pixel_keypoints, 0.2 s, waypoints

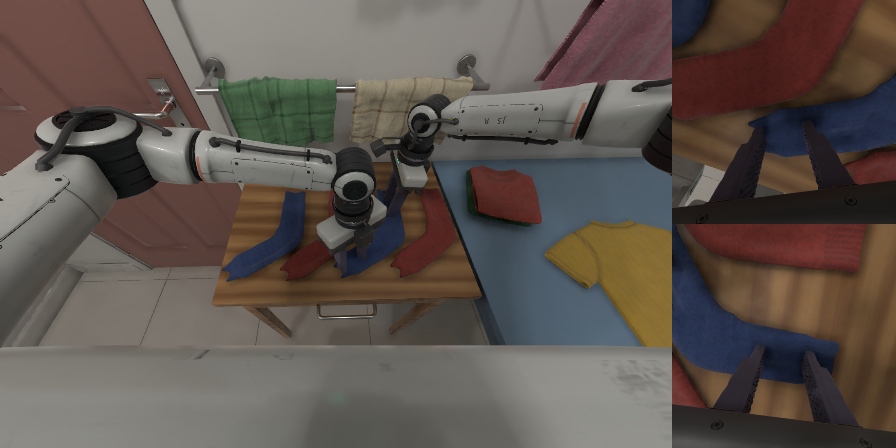R 149 -53 623, -9 56 83, -3 -83 56, 46. L 38 86 531, 5 61 79, 82 -48 32, 46. Base. Head 0 56. Camera 1323, 0 -56 -83

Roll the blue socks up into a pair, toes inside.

R567423504554486503550458503 L515509506527542506503566502 B500500500 E500499
